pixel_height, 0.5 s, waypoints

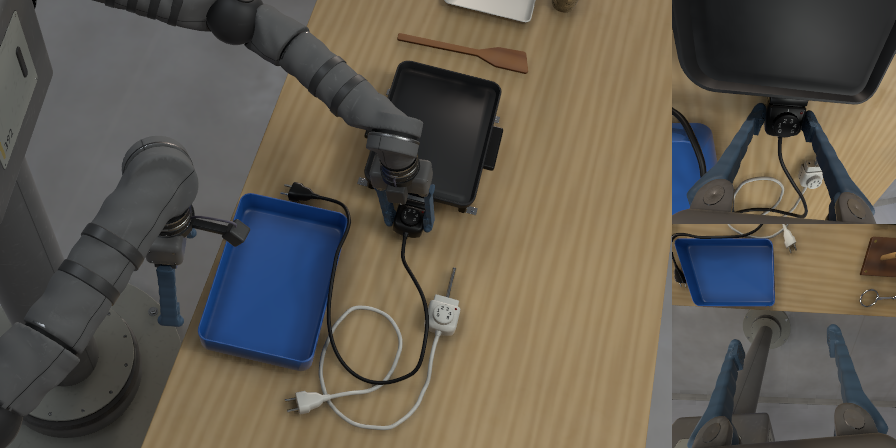R -157 1252 649, 0 100 0, -5 0 -100, 124. L 214 1553 931, 21 98 -4, 94 -21 -27, 55. Camera 1597, 4 86 51, 100 -5 0

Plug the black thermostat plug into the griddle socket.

R176274345500500500500 L408218044501499500521
